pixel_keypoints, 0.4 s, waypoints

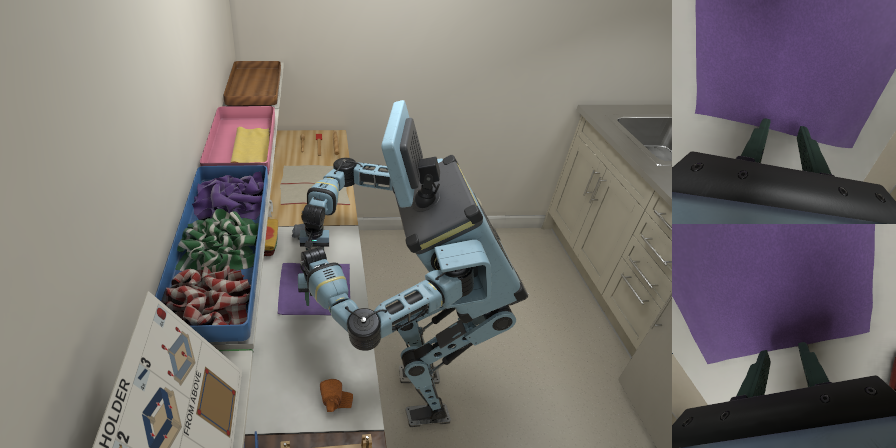R -82 131 1931, 0 79 61, -100 0 -1, 40. L -75 275 1746, -1 77 64, 100 -2 5, 39. Base. Camera 1348, 2 -78 -62

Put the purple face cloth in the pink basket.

R478524506486558506471558506 L477589511486623509470623510 B500500500
